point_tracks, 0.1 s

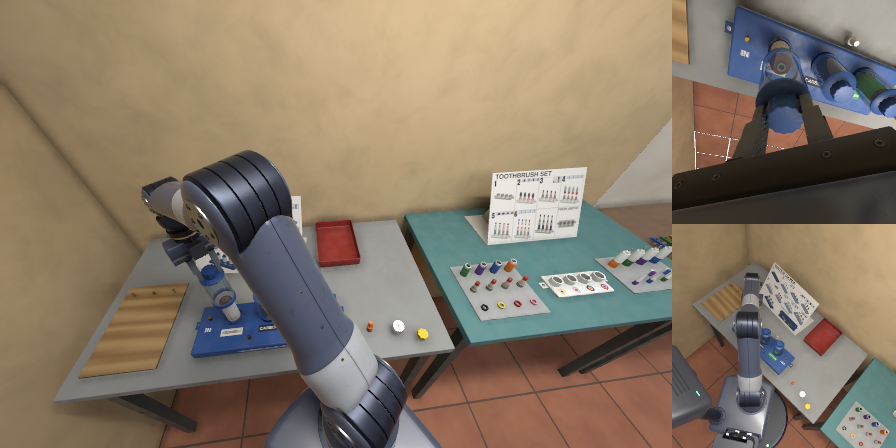R -335 124 643, 10 81 58, 73 -45 51, 36. Base. Camera 790, 0 -74 -67
0: (187.6, 234.3, 0.574)
1: (197.0, 276.0, 0.629)
2: (218.4, 264.2, 0.658)
base: (0.000, 0.000, 0.000)

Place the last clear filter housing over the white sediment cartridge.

0: (192.1, 242.9, 0.593)
1: (207.7, 278.8, 0.657)
2: (215.2, 274.6, 0.667)
